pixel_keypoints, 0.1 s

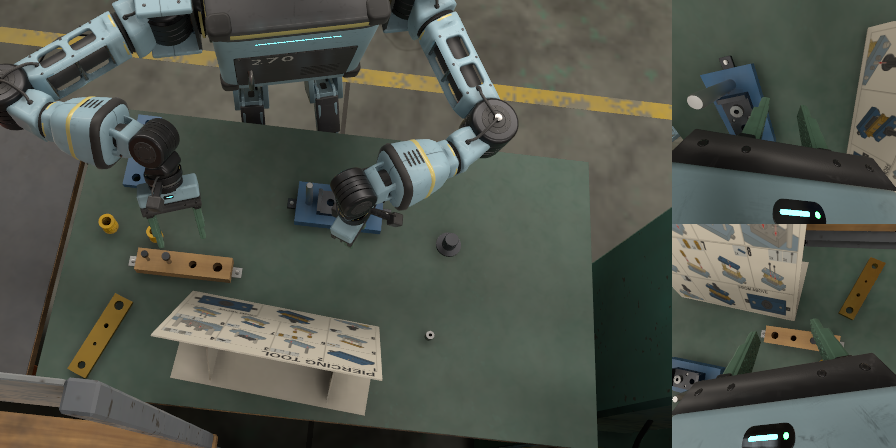R -304 24 1338, 10 81 58, -97 21 -13, 71. L 40 21 1456, 4 38 92, -50 81 -31, 40. Base. Camera 2349, 5 -34 -94

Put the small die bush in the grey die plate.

R331440500 L524514483518565482535534482 B500500500
